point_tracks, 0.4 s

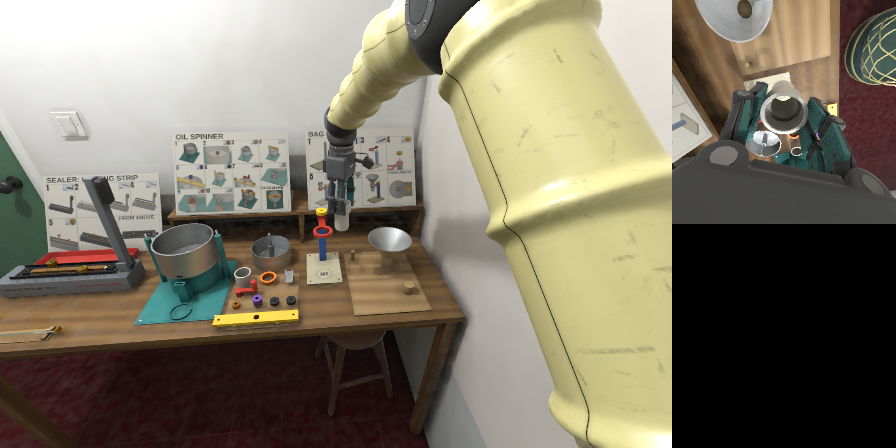R 15 -59 814, 1 85 52, -40 48 -78, 51. Camera 665, 0 -85 -52
0: (340.4, 162.6, 0.752)
1: (344.8, 197.7, 0.842)
2: (335.3, 208.1, 0.786)

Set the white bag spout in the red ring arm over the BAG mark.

0: (319.9, 165.3, 0.772)
1: (325.6, 199.8, 0.859)
2: (316.4, 208.7, 0.811)
